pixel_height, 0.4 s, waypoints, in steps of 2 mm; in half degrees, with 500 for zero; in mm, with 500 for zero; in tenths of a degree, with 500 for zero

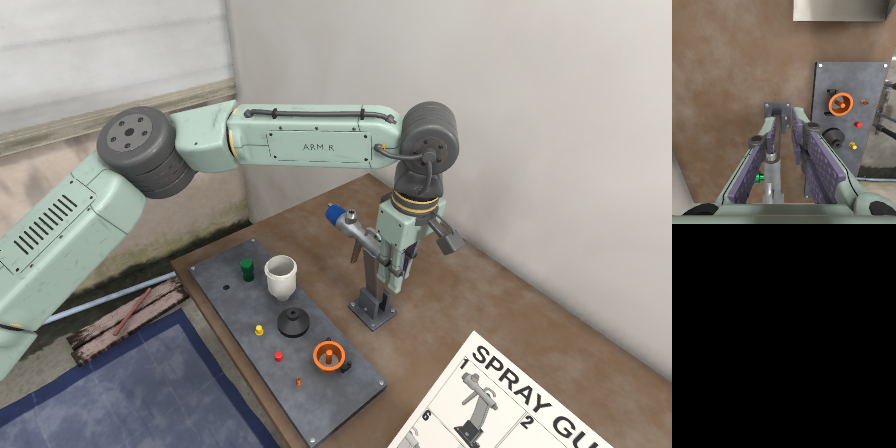R 123 472 414, 0 100 0, -78 0 -63, 20. Base. Camera 1466, 3 67 74, 100 -5 0

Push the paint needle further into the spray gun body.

R396270500500500500500 B501501500
